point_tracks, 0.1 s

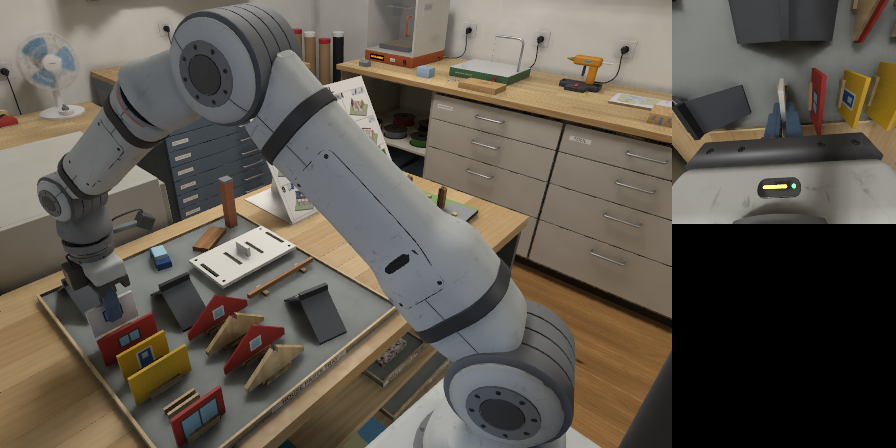R -375 146 762, -1 86 52, 73 36 -58, 5. Base. Camera 585, 1 -85 -52
0: (91.9, 251.2, 0.700)
1: (107.9, 306.6, 0.769)
2: (114.5, 313.7, 0.755)
base: (0.000, 0.000, 0.000)

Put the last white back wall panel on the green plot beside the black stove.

0: (97.9, 220.9, 0.688)
1: (114.3, 280.7, 0.756)
2: (119.8, 286.0, 0.744)
